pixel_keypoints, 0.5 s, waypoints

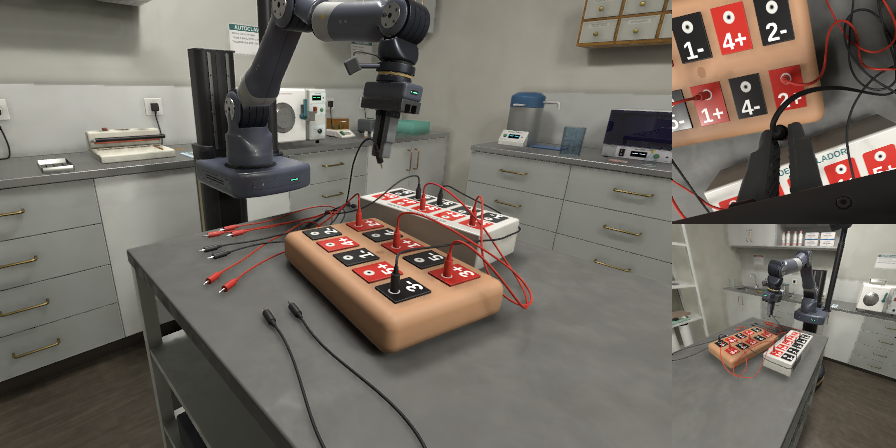R 86 -138 719, -15 96 25, -57 -29 77, 11. Base. Camera 1170, 2 -94 -34

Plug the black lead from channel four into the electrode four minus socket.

R570362482548457454541454444 B500500500
